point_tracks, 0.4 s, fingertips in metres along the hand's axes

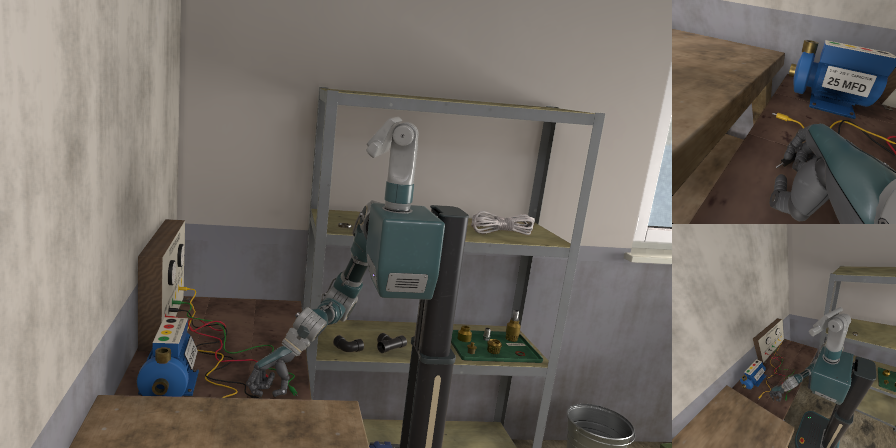R -180 456 1555, -3 97 -23, -100 -4 -7, 12, tips 17 27 107, 17 66 108, 6 43 74, -10 40 66, -21 39 59. Base. Camera 851, 8 -97 -24
0: (268.9, 350.1, 1.582)
1: (272.6, 396.9, 1.556)
2: (260.3, 396.6, 1.553)
3 thumb: (0.017, 0.027, 0.107)
4 index: (0.017, 0.066, 0.108)
5 middle: (0.006, 0.043, 0.074)
6 ring: (-0.010, 0.040, 0.066)
7 little: (-0.021, 0.039, 0.059)
base: (0.000, 0.000, 0.000)

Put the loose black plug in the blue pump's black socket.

0: (263.3, 348.2, 1.583)
1: (270.5, 394.3, 1.560)
2: (258.3, 395.1, 1.553)
3 thumb: (0.018, 0.028, 0.107)
7 little: (-0.022, 0.040, 0.059)
